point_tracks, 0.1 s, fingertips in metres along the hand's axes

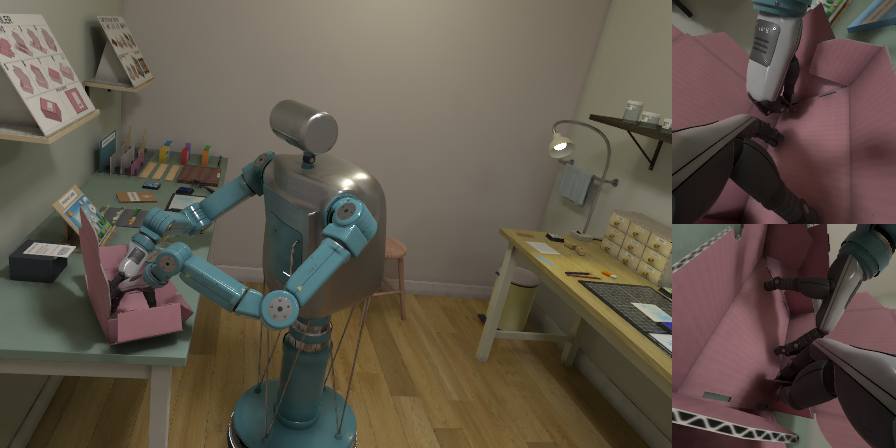R -606 180 1395, -68 70 19, 11 35 -93, 0, tips 13 42 124, 22 53 126, 5 54 123. L -523 235 1336, -19 92 33, 97 23 -11, 96, tips 15 11 122, 21 -105 124, 4 -106 125. Base. Camera 1570, 16 -93 -34
0: (137.4, 259.0, 1.372)
1: (111.3, 288.0, 1.404)
2: (109.1, 291.5, 1.386)
3 thumb: (0.013, 0.042, 0.124)
4 index: (0.022, 0.053, 0.126)
5 middle: (0.005, 0.054, 0.123)
10: (134.9, 272.5, 1.296)
11: (153.1, 319.7, 1.330)
12: (111.5, 308.4, 1.342)
13 thumb: (0.015, 0.011, 0.122)
14 index: (0.021, -0.105, 0.124)
15 middle: (0.004, -0.106, 0.125)
base: (0.000, 0.000, 0.000)

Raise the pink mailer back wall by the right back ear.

0: (134.9, 263.8, 1.365)
1: (111.7, 293.2, 1.404)
2: (108.7, 296.6, 1.386)
3 thumb: (0.023, 0.078, 0.103)
4 index: (0.019, 0.029, 0.112)
5 middle: (0.005, 0.044, 0.119)
10: (135.7, 272.4, 1.295)
11: (155.1, 319.3, 1.329)
12: (113.4, 308.8, 1.342)
13 thumb: (0.015, 0.007, 0.123)
15 middle: (0.004, -0.108, 0.126)
